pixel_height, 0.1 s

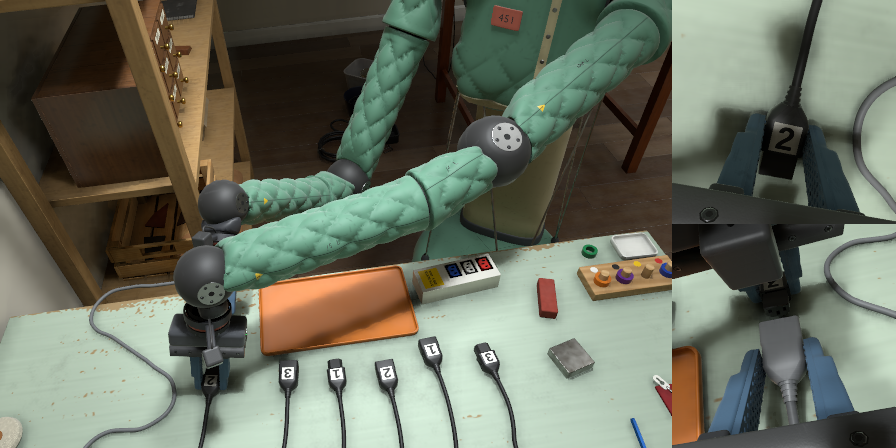R -250 756 532, -6 59 -81, -99 -13 -3, 30. L -248 778 437, -14 96 -24, -99 -15 -2, 29. Camera 799, -4 70 71, 100 6 0

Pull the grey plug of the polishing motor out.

R215321047500500500470 L211379021500500500471
